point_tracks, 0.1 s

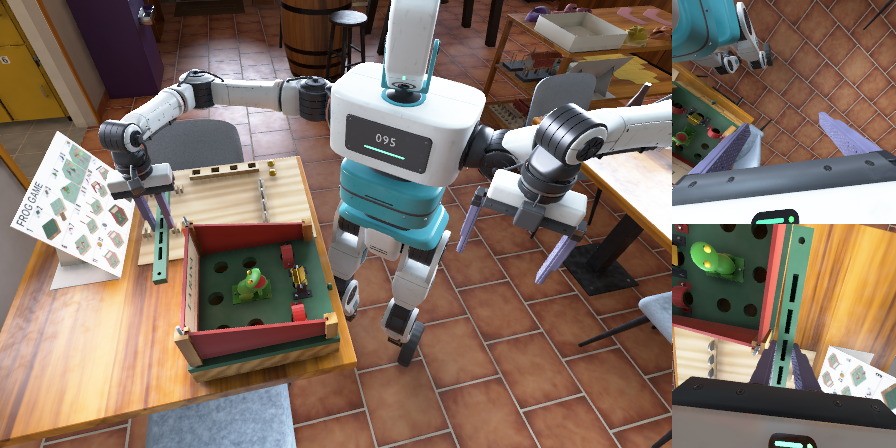R -439 0 941, -2 68 73, -96 19 -20, 27. L 294 63 665, -2 69 73, 88 36 -32, 128. Base. Camera 939, 2 -69 -73
0: (144.3, 187.4, 0.853)
1: (170.9, 221.3, 0.946)
2: (151.1, 224.8, 0.936)
10: (526.5, 210.5, 0.578)
11: (543.5, 275.2, 0.641)
12: (459.1, 242.5, 0.688)
base: (0.000, 0.000, 0.000)

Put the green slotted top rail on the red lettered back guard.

0: (142.4, 192.5, 0.808)
1: (164.6, 228.9, 0.897)
2: (155.7, 230.6, 0.893)
10: (526.7, 210.5, 0.578)
11: (543.6, 275.2, 0.642)
12: (459.3, 242.5, 0.688)
